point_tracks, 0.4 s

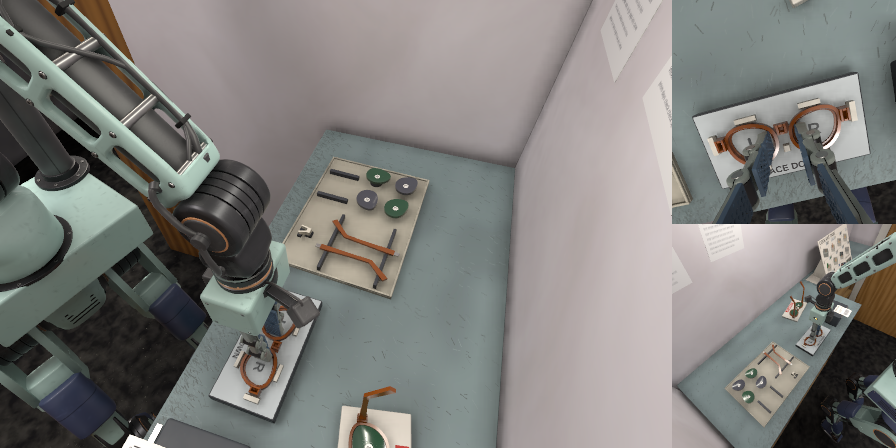R -100 166 564, 1 64 76, -32 72 -61, 29. Camera 1460, -1 -64 -77
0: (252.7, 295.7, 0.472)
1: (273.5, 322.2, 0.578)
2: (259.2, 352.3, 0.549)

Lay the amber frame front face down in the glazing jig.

0: (252.7, 295.7, 0.472)
1: (275.6, 317.8, 0.583)
2: (256.9, 357.2, 0.544)
